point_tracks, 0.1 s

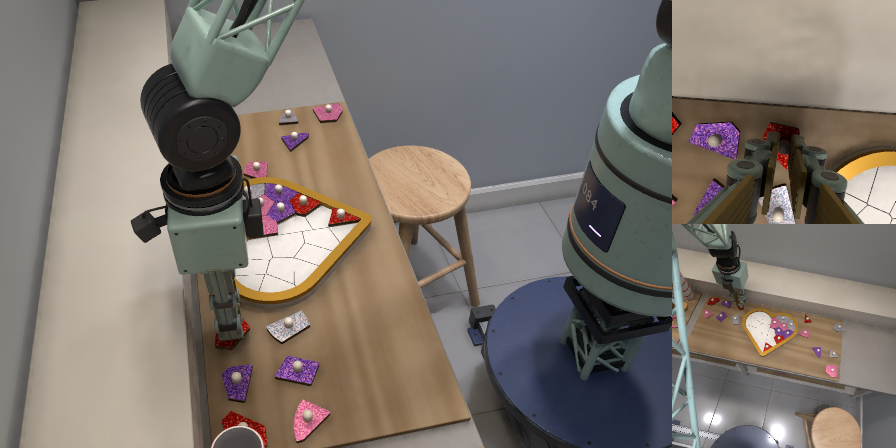R -147 132 916, 1 72 70, -15 -69 71, 11. Base. Camera 783, -1 -72 -70
0: (216.9, 260.0, 0.832)
1: (228.7, 328.2, 0.905)
2: (227.8, 310.2, 0.927)
base: (0.000, 0.000, 0.000)

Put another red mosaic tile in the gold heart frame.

0: (215.0, 244.4, 0.816)
1: (227.1, 311.8, 0.892)
2: (226.6, 300.3, 0.906)
